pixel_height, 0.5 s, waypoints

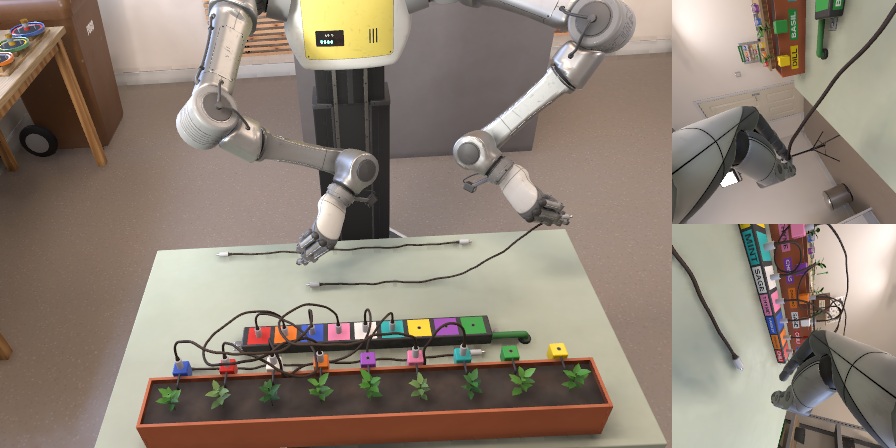R -130 903 955, -72 70 -1, 1 1 -100, 9, tips 16 33 135, 16 68 136, 7 47 80, -11 43 71. L 431 821 950, 88 47 1, -1 0 100, 1, tips 16 -38 135, 17 -61 137, 7 -48 68, -11 -47 60. Base. Camera 995, -4 65 76, 100 6 0

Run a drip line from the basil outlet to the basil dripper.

R319282015499499533499t500500500i500499499m500500499r500500500 L560216173500500500499t508483495i503518493m500499499r500500500 B500500500
